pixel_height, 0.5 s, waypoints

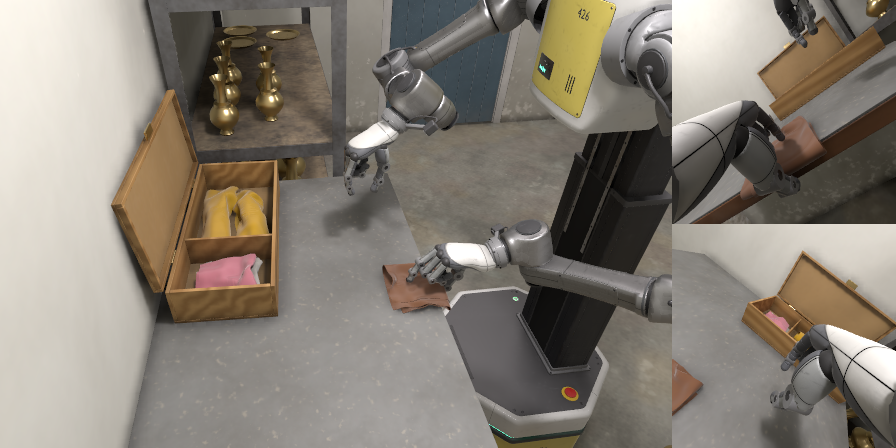R 57 588 888, -6 99 -9, -95 -9 -29, 22, tips 14 24 134, 16 77 136, 7 47 80, -11 43 72. L 191 739 743, -56 82 -7, 82 57 11, 41, tips 12 -11 134, 16 -90 136, 7 -47 80, -11 -44 71. Base. Camera 742, 0 61 79, 100 0 0

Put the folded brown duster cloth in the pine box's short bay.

R362187153500500500499t500500500i500500500m500500500r500500500 L425280007500500500495t500497500i500505500m500500500r500500500 B500500500
